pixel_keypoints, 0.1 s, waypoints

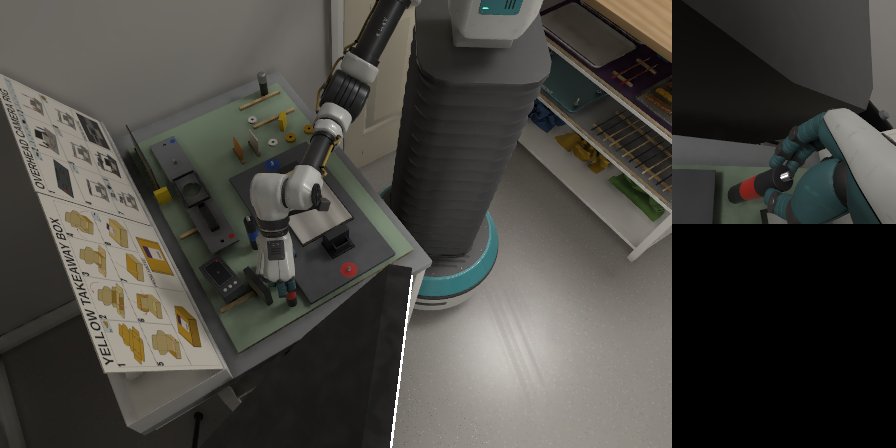R -106 126 1117, 0 52 85, 7 85 -52, 17, tips 15 29 124, 24 61 125, 6 61 125, -10 40 59, -21 40 54. Base. Camera 1948, -1 -53 -85

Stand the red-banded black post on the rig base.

R445541489451573487451587493t502521493i498488496m500492496r500501498l500501498 B500500500
